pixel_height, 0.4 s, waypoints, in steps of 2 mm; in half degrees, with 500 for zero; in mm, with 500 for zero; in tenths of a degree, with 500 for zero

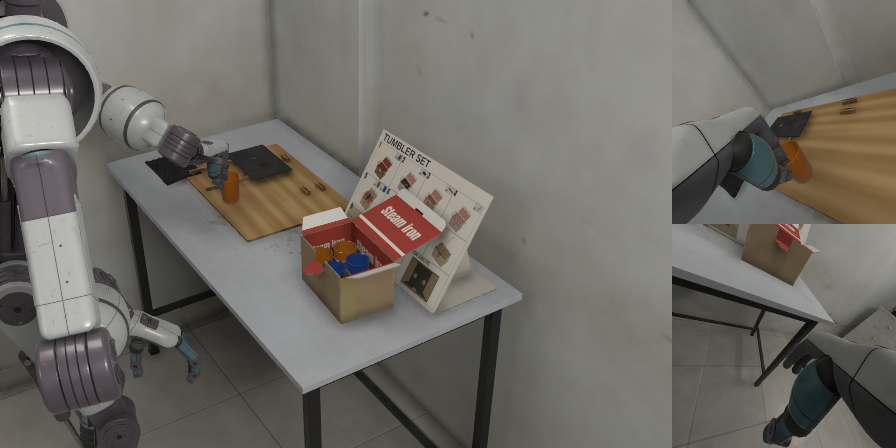R -390 1241 1439, 0 100 1, 100 0 -3, 97, tips 22 -1 153, 30 117 154, 6 117 154. L -326 1106 2061, 8 96 26, -28 27 -92, 0, tips 20 -47 154, 25 -64 155, 9 -54 80. Base. Camera 1926, -1 52 86, 100 1 0

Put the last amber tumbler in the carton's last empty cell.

R164370342500500500501i500500500m500500500 L223160444500505500500t503484495i502514495m500499498 B500500500
